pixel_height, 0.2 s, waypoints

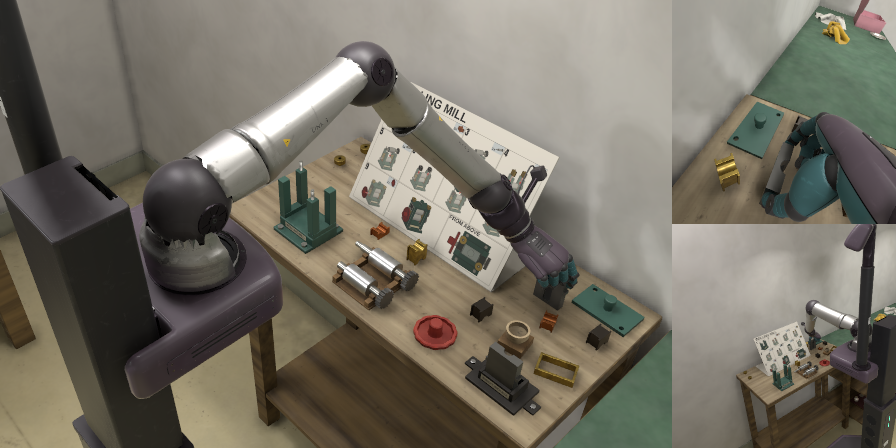R 421 1009 1033, 29 92 26, 67 0 -75, 37, tips 15 11 124, 15 82 125, 6 44 73, -10 40 66, -21 39 59. Base. Camera 1085, 0 65 76, 100 0 0

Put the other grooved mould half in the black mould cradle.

R554271081500500500485t501518498i502480497m500500497r500500497l501500497 B500500500
